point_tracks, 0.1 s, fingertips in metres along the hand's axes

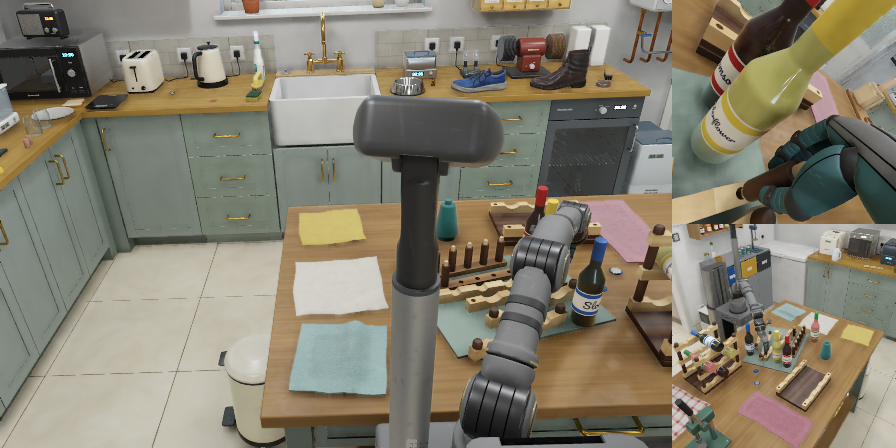R 579 95 1388, 4 86 51, 56 -44 70, 14, tips 13 26 104, 20 52 105, 5 53 105. Base. Camera 908, -4 -86 -51
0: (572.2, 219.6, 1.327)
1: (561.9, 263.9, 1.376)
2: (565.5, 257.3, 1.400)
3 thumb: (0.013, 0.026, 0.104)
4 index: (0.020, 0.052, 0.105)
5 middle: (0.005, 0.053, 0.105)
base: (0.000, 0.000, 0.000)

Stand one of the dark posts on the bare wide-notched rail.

0: (572.1, 219.8, 1.327)
1: (562.5, 262.7, 1.381)
2: (564.7, 258.7, 1.395)
3 thumb: (0.013, 0.038, 0.100)
4 index: (0.019, 0.047, 0.103)
5 middle: (0.005, 0.046, 0.102)
